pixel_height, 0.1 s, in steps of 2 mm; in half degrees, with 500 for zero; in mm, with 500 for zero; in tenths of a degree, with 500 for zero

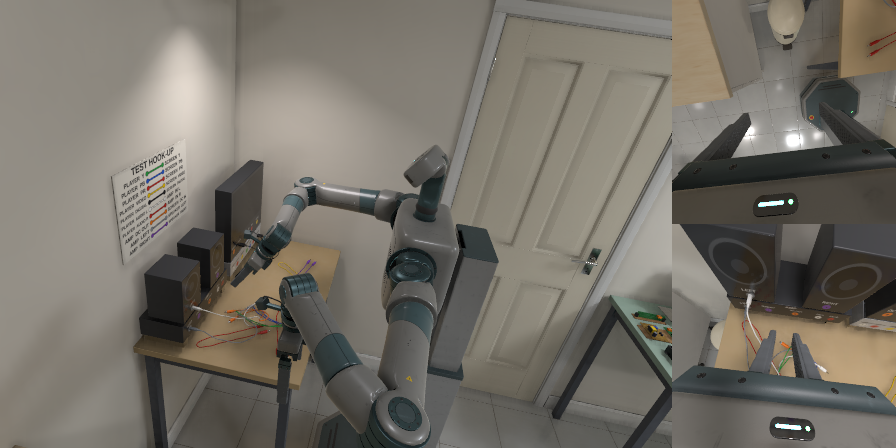R -244 904 1213, -54 83 10, 17 -1 99, 30. L -9 803 715, 0 100 0, 16 0 99, 128. Base. Camera 1918, 6 46 89, 99 -13 0

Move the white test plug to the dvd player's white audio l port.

R218288507499500500500 L289374558 B500500500
